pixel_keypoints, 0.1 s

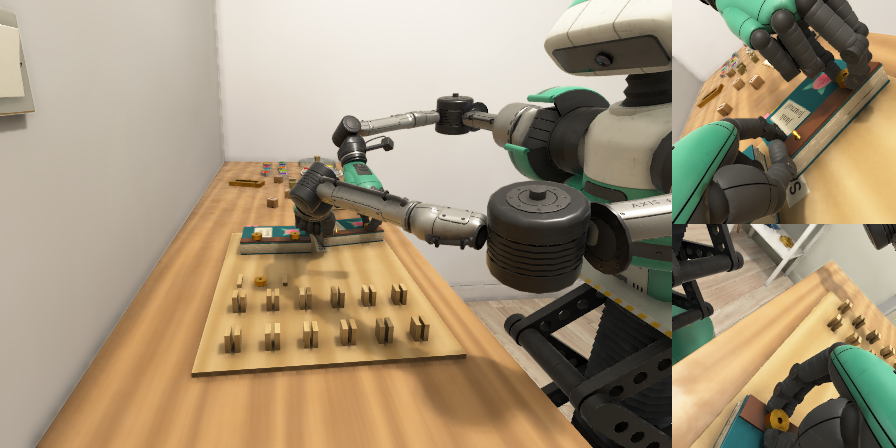R 74 -1 886, -2 97 26, 37 24 -90, 12, tips 15 33 124, 24 59 125, 10 61 125, -10 42 56, -22 42 51. L -31 44 824, -4 83 56, 3 56 -83, 0, tips 33 -78 95, 29 -109 121, 5 -40 64, -10 -37 58, -22 -38 54. Base. Camera 330, 3 -95 -32

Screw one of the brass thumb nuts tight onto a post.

R535418501531496496533499506t506540479i496480491m495480490r500500500l500500500 L485460504484540500484531500t501500500i499512504m500500500r500500500l500500500 B500500500
